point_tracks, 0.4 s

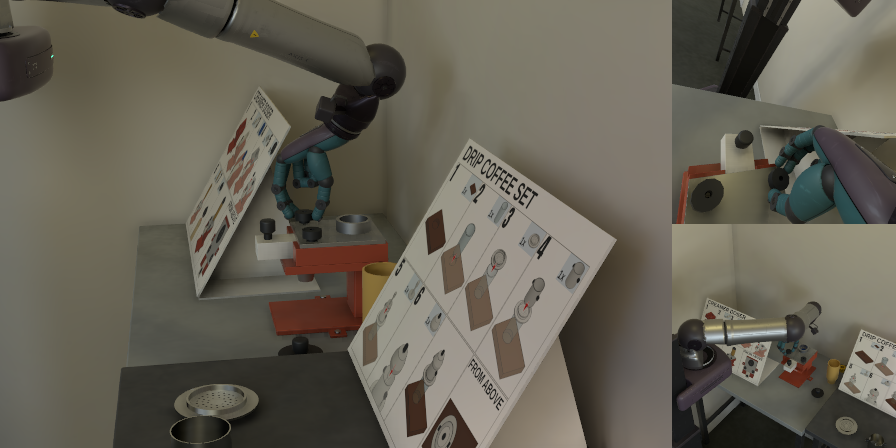R -47 -20 1510, 1 96 28, -88 -12 46, 27, tips 15 25 124, 23 68 125, 6 67 125, -10 40 66, -21 39 59. Base. Camera 509, -1 -96 -28
0: (301.3, 128.5, 1.476)
1: (317.0, 211.3, 1.499)
2: (289.1, 207.6, 1.521)
3: (0.015, 0.025, 0.124)
4: (0.023, 0.068, 0.125)
5: (0.006, 0.067, 0.125)
6: (-0.010, 0.040, 0.066)
7: (-0.021, 0.039, 0.059)
base: (0.000, 0.000, 0.000)

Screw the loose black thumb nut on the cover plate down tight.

0: (300.8, 129.2, 1.477)
1: (308.8, 211.6, 1.502)
2: (296.2, 208.6, 1.518)
3: (0.017, 0.045, 0.119)
4: (0.023, 0.058, 0.123)
5: (0.006, 0.057, 0.122)
6: (-0.010, 0.040, 0.064)
7: (-0.021, 0.039, 0.057)
